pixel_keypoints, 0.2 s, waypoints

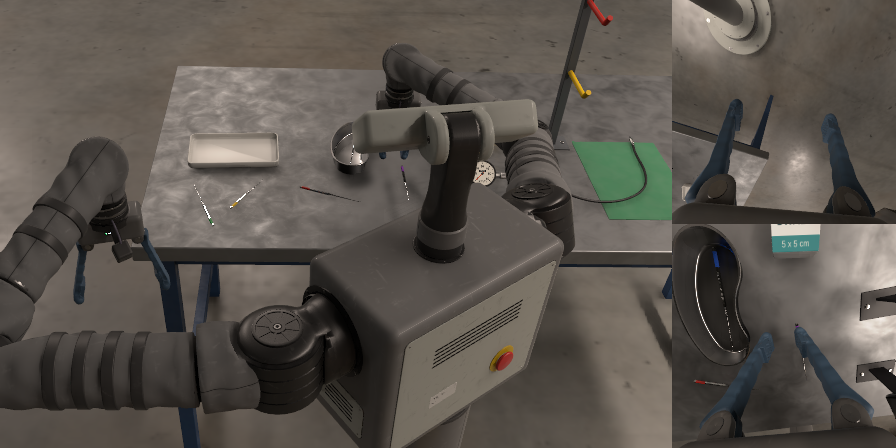R 139 -176 1834, -2 71 70, 100 1 2, 34. L -358 105 1274, -4 76 64, -96 15 -24, 124. Camera 1090, 4 -77 -64

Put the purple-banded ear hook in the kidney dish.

R572335503556398498578398499 L276511500242603500330581500
